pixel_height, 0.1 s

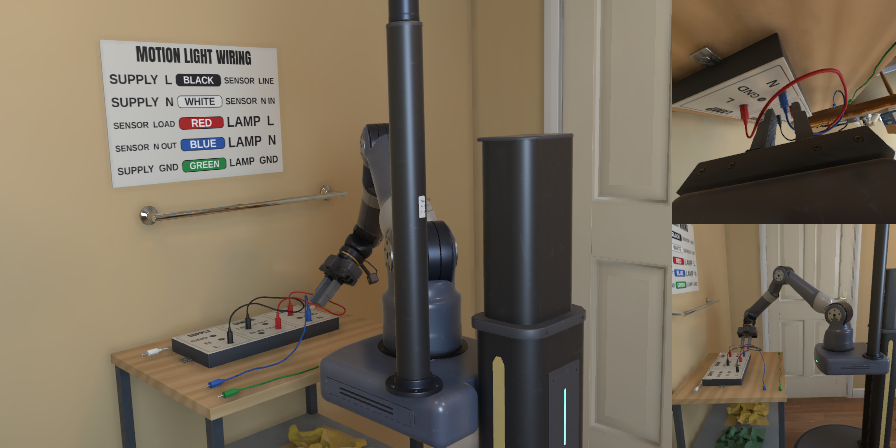R -62 435 1657, -61 68 -41, 56 0 -83, 25. Base. Camera 516, -1 15 99, 100 4 0

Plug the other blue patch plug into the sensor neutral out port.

R324282121499500500500 B500500500
